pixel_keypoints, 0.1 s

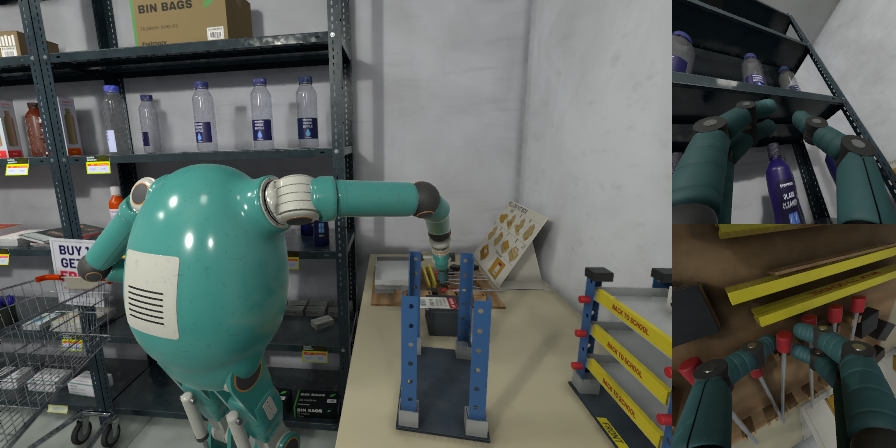R 392 207 1361, 22 78 58, 20 -62 76, 14, tips 0 -16 145, 12 17 147, -12 14 146. L -394 -55 1348, 44 -89 13, 83 34 -44, 15, tips 0 17 145, 12 -15 146, -12 -15 146. Base. Camera 539, -3 -98 -21

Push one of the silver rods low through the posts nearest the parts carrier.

R604547500606586503605580497t500500500i500499500m500500500 L375520500395479498386473502t500500500i500500500m500500500 B500500500
